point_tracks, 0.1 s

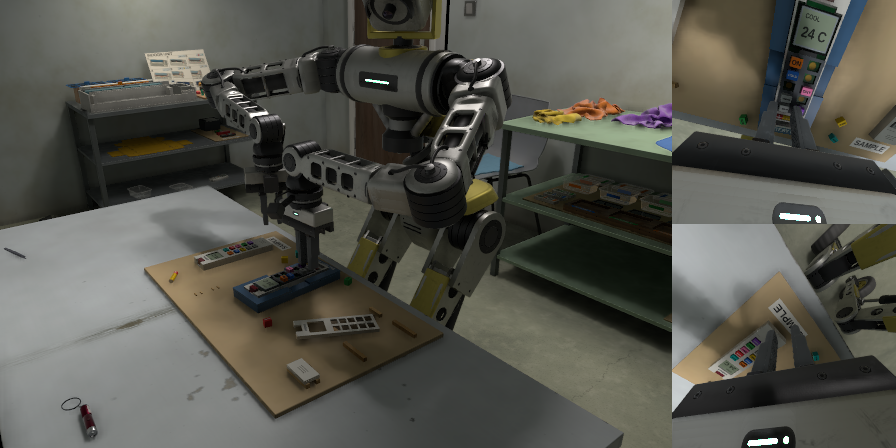R -147 -13 1270, 2 93 38, 98 -9 17, 20. L -55 73 1091, 3 93 37, -65 -27 71, 20. Base. Camera 1250, -2 -93 -38
0: (268.2, 167.5, 1.225)
1: (262.9, 218.2, 1.266)
2: (280.3, 216.7, 1.273)
10: (304.4, 202.8, 1.046)
11: (301.3, 256.5, 1.105)
12: (313.6, 262.8, 1.077)
base: (0.000, 0.000, 0.000)

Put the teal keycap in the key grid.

10: (306.8, 197.9, 1.039)
11: (303.4, 252.2, 1.098)
12: (316.0, 258.4, 1.070)
